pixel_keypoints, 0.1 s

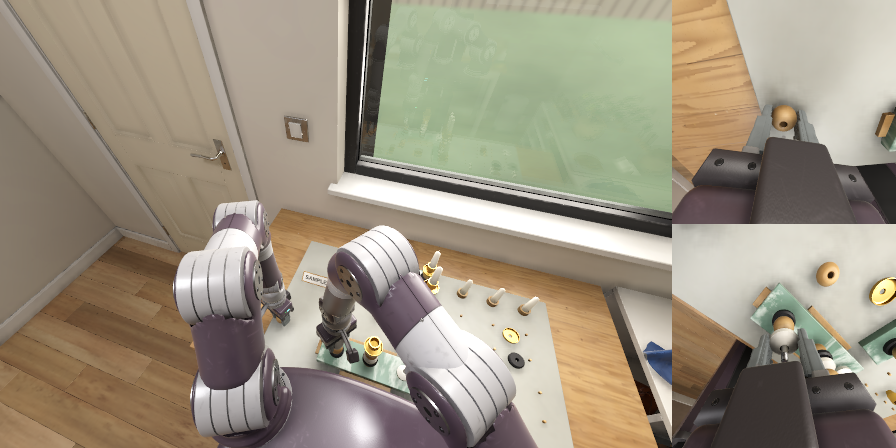R 2 328 769, 0 68 74, 82 -43 39, 39. L -180 306 901, 0 68 73, 79 45 -42, 34. Base. Camera 901, 0 -67 -74

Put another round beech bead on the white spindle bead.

R500651515493684516507669511 L439611500447639508443634492 B500500500
